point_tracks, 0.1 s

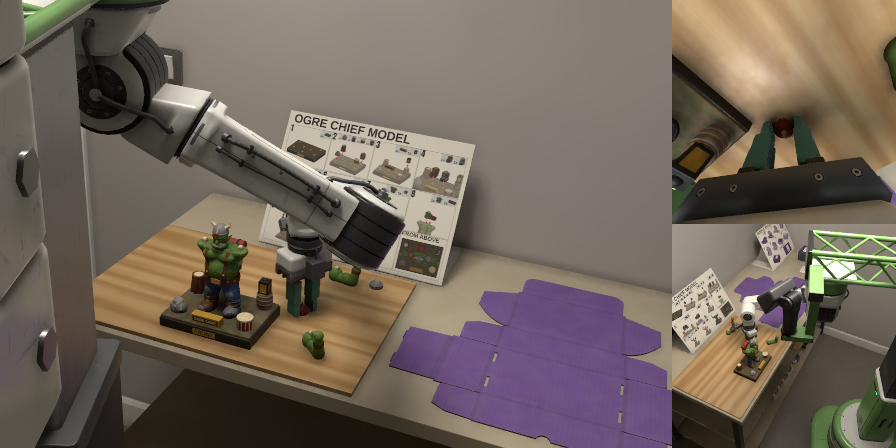R -64 154 1495, -6 90 43, 79 -22 57, 28. Base. Camera 1651, 7 -90 -43
0: (303.9, 247.9, 1.444)
1: (290.6, 308.3, 1.481)
2: (311.6, 301.2, 1.509)
base: (0.000, 0.000, 0.000)

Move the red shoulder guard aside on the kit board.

0: (303.9, 248.6, 1.444)
1: (286.3, 310.3, 1.477)
2: (315.6, 300.4, 1.515)
